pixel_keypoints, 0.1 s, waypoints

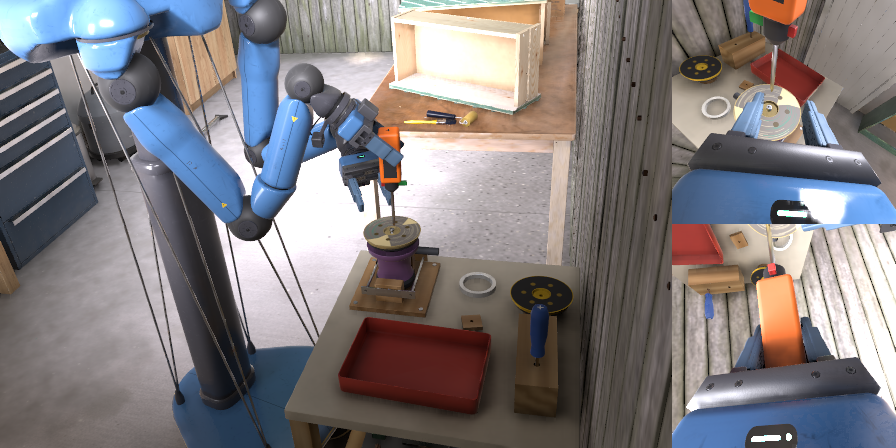R 117 -143 1316, 80 55 25, 10 -53 84, 46. L 84 -50 1435, 27 79 -55, -96 22 -15, 54. Base. Camera 1720, -11 -85 -51

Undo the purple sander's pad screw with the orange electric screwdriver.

R525372436576437443575416439 L546400468539478492559476481 B500501500
